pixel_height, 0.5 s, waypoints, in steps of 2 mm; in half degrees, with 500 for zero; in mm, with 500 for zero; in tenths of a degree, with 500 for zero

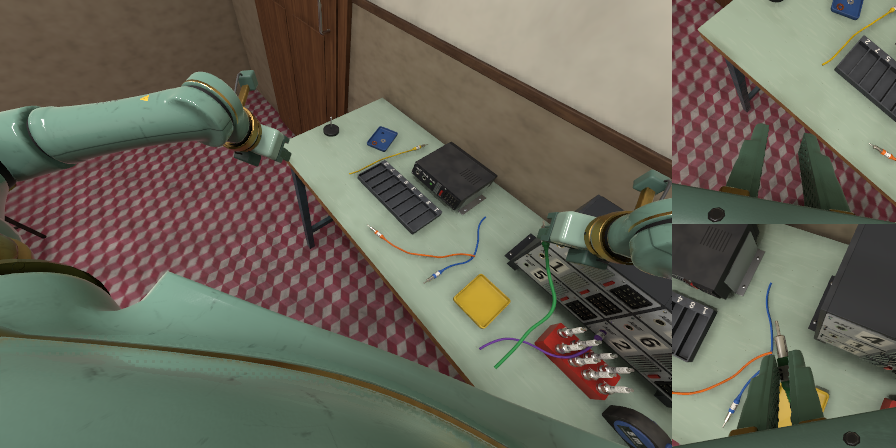R 399 413 224, 16 86 49, 95 0 -33, 10. L -124 387 412, 24 83 50, 90 0 -43, 27. Base. Camera 1431, 0 86 52, 100 0 0

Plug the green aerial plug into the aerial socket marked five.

R514275439502565498490 L278152522 B500500500
